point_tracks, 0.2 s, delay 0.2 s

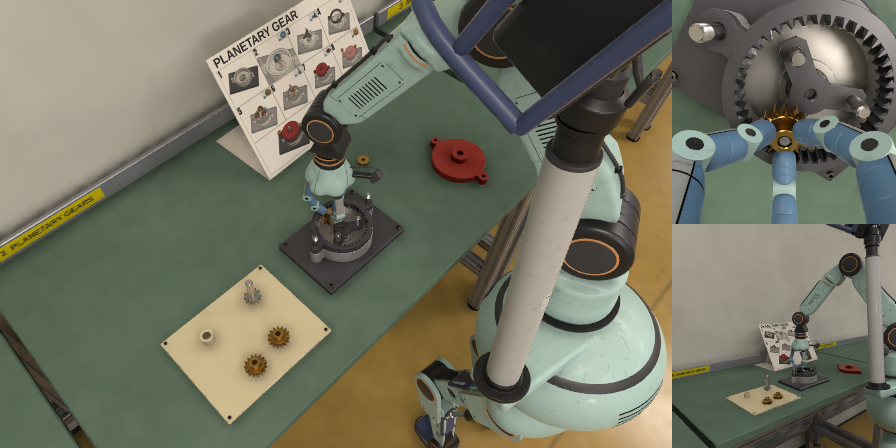R -11 -30 1120, 1 60 80, -60 64 -48, 15, tips 0 -15 146, 14 8 146, -13 8 146. Base. Camera 969, -1 -58 -81
0: (328.6, 169.2, 1.024)
1: (334.9, 203.4, 1.128)
2: (324.4, 214.1, 1.111)
3: (0.000, -0.015, 0.146)
4: (0.014, 0.008, 0.146)
5: (-0.013, 0.008, 0.146)
base: (0.000, 0.000, 0.000)

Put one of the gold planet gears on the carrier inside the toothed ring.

0: (332.7, 165.2, 1.010)
1: (335.7, 197.9, 1.118)
2: (322.9, 210.8, 1.097)
3: (0.000, -0.020, 0.146)
4: (0.017, 0.010, 0.146)
5: (-0.017, 0.011, 0.146)
